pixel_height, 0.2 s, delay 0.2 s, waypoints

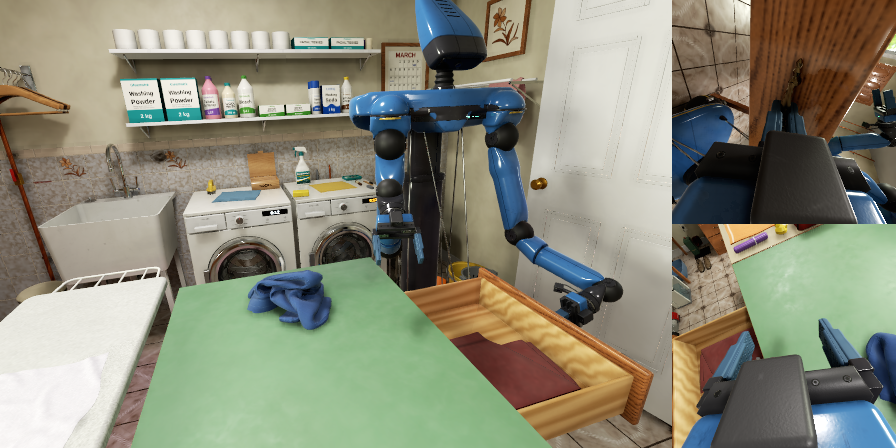R 144 359 776, 0 57 -82, -100 0 0, 94. L 615 645 869, -89 37 -26, -35 -93 -10, 11. Base. Camera 697, -1 32 95, 100 4 0

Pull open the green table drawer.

R399257338 L550324050500500500489 B500500500
